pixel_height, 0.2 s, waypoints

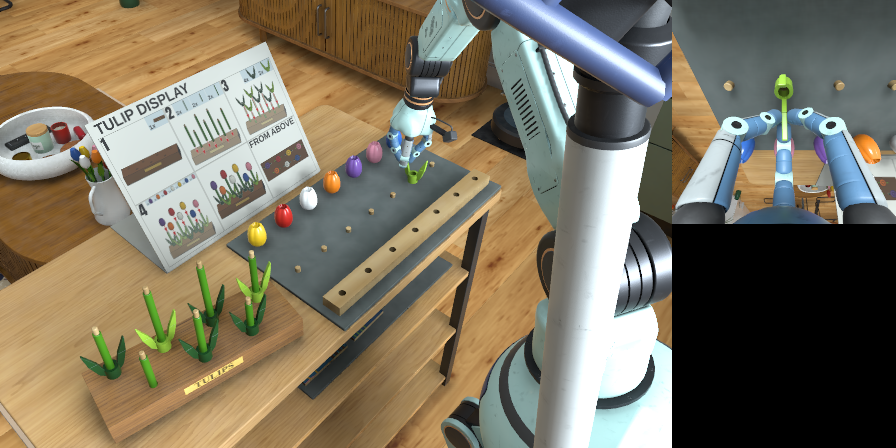R 148 776 1048, -9 99 9, -95 -6 -31, 6, tips 0 -11 147, 11 6 147, -8 5 147. Base. Camera 833, 0 68 73, 100 0 0

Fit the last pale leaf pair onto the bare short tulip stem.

R404157057500500500497t500501500i500499500m503498500 B500500500
